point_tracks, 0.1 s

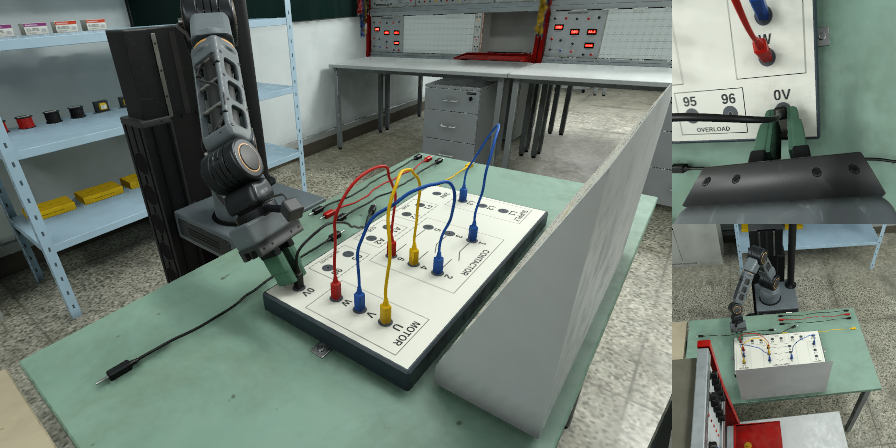R -73 79 670, 45 88 13, -58 40 -71, 12. Base. Camera 431, -5 -89 -46
0: (252.7, 205.7, 0.654)
1: (295.3, 267.9, 0.681)
2: (282.2, 277.6, 0.658)
base: (0.000, 0.000, 0.000)

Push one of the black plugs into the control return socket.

0: (252.7, 205.7, 0.654)
1: (297.2, 266.4, 0.685)
2: (280.0, 279.2, 0.655)
